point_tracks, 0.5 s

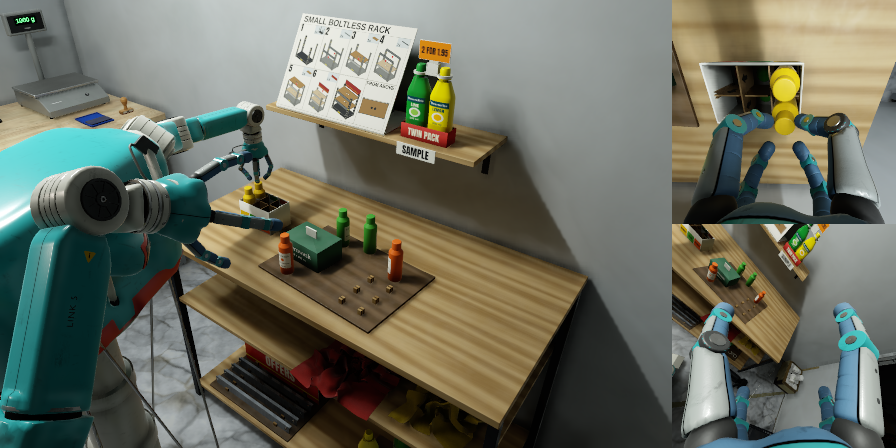R -137 -18 689, 54 1 84, 81 26 -52, 126, tips 0 -73 123, 72 0 123, 0 72 123, -72 0 123. L -258 -155 1694, 3 86 52, -99 8 -7, 35, tips 0 24 122, 24 0 122, 0 -24 122, -23 0 122. Base. Camera 905, -1 -85 -52
0: (158.1, 206.3, 0.588)
1: (196.0, 196.9, 0.727)
2: (273.6, 224.0, 0.650)
3: (0.000, -0.073, 0.123)
4: (0.072, 0.000, 0.123)
5: (0.000, 0.072, 0.123)
6: (-0.072, 0.000, 0.123)
10: (252.3, 141.5, 1.632)
11: (248.2, 176.3, 1.692)
12: (264.9, 175.1, 1.696)
13: (0.000, 0.024, 0.122)
14: (0.024, 0.000, 0.122)
15: (0.000, -0.024, 0.122)
16: (-0.023, 0.000, 0.122)
base: (0.000, 0.000, 0.000)

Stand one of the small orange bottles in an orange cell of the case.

0: (158.0, 206.3, 0.588)
1: (195.9, 196.9, 0.727)
2: (273.5, 224.0, 0.650)
10: (250.5, 138.4, 1.539)
11: (250.1, 172.3, 1.619)
12: (268.4, 169.2, 1.619)
13: (0.000, 0.025, 0.123)
14: (0.026, 0.000, 0.123)
15: (0.000, -0.026, 0.123)
16: (-0.026, 0.000, 0.123)
